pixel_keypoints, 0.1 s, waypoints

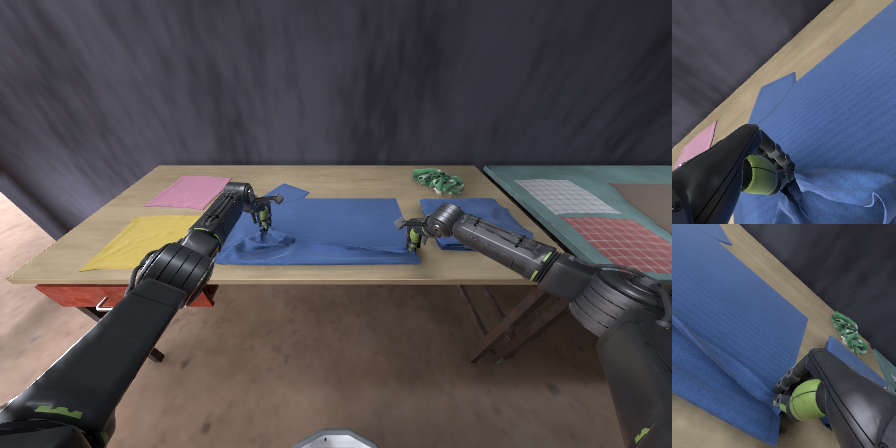R 247 71 742, -1 76 65, -1 -65 76, 0, tips 15 38 125, 21 51 126, 2 51 125, -13 47 121, -28 49 109. L -253 2 825, 0 77 64, -1 64 -77, 0, tips 14 -41 125, 21 -51 126, 3 -48 125, -13 -47 121, -27 -49 109. Base. Head 0 40. Camera 1370, 0 -76 -65

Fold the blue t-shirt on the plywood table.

R582488498574534499572527499t500500497i499508499m501511500r499516501l499516501 L423458497430502499431497499t501504498i500491500m500486501r499481501l498484501 B500501500 E500500
